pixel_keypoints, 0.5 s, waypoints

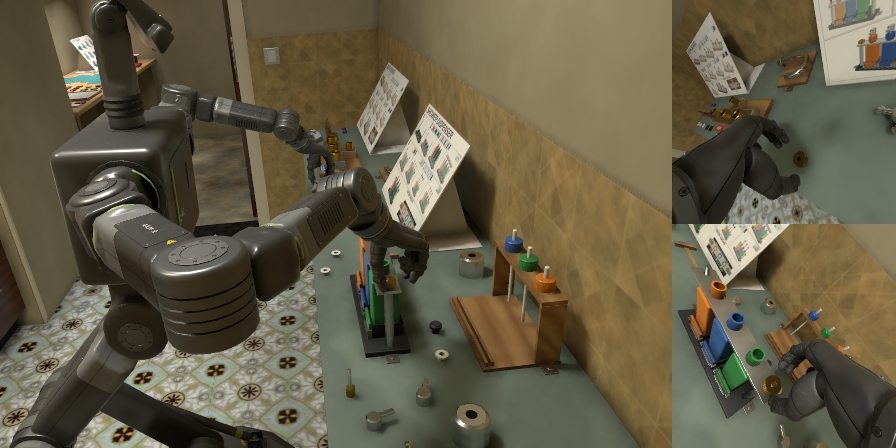R 105 96 929, 6 90 43, 82 -29 49, 42, tips 16 19 124, 24 76 125, 6 77 126, -10 40 66, -22 39 60. L -47 -143 1673, 7 90 43, -65 37 -66, 50, tips 15 -15 124, 23 -79 125, 6 -80 126, -10 -40 66, -21 -39 60. Base. Camera 1470, -7 -90 -43

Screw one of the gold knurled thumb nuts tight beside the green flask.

R553476533542576533567559529t500502500m500500500r500500500l500500500 L481375500476437498492424502t500500500i500500500m500501500r500500500l501500500 B500500499
